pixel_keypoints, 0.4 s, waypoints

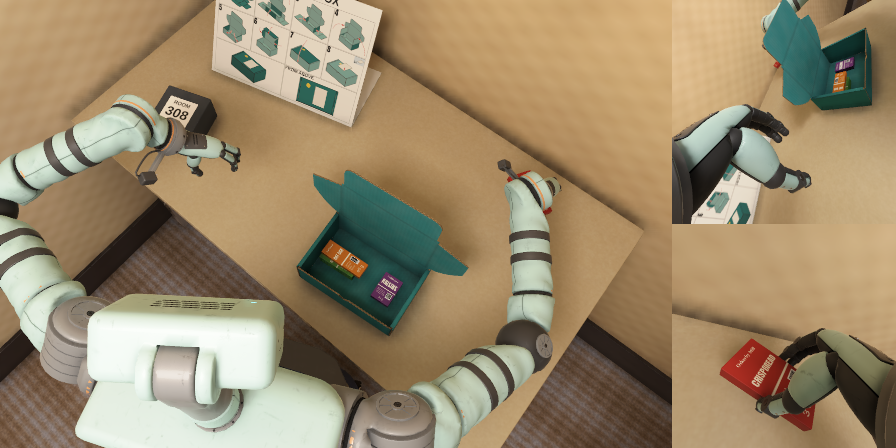R 444 -70 1162, -6 14 99, 95 -29 10, 50, tips 13 5 104, 18 67 105, 3 68 105. L -233 -107 996, 1 37 93, -97 22 -8, 53, tips 12 -6 105, 18 -72 106, 3 -73 106. Base. Camera 1144, -1 -37 -93

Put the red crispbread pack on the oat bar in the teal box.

R719435500682458500704448499t501519498i500487498m500493499 L364369499361423499400410499t500500500i500500500m500500500 B454512433
